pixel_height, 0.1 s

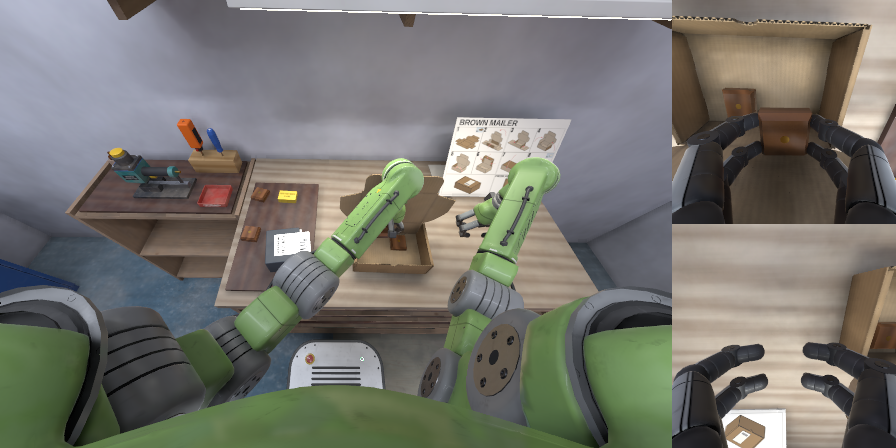R 445 605 367, 0 100 4, -100 0 0, 37, tips 18 -26 130, 18 26 130, -18 26 131, -18 -26 131. L 156 618 388, 0 99 11, -100 0 2, 50, tips 19 34 146, 18 -33 146, -18 -32 146, -18 34 146. Base. Head 0 57. Camera 728, 2 84 54, 100 -2 0

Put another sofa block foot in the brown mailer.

R471231124500500500500t500500500i500500500m500500500r500500499 L379228098500501500485t500483496i500524493m500525493r500475494 B500500500 E500500
